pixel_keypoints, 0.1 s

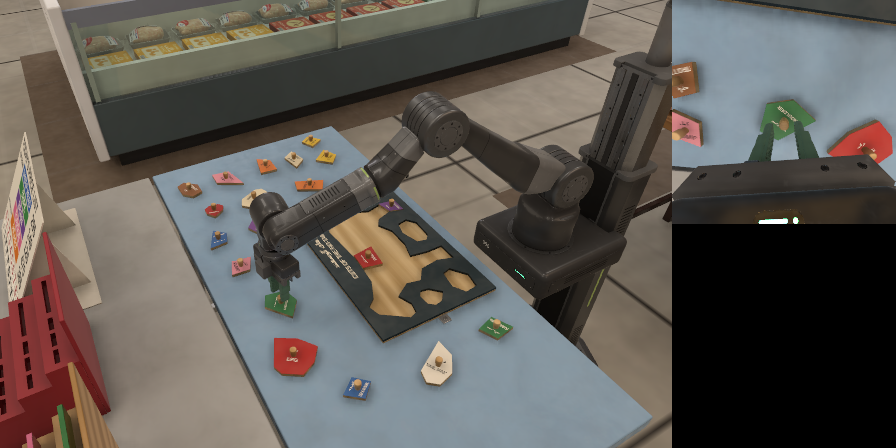R -129 154 1223, 1 77 64, 65 48 -59, 28. Base. Camera 945, -1 -77 -64

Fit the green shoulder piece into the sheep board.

R439551509 B500500500
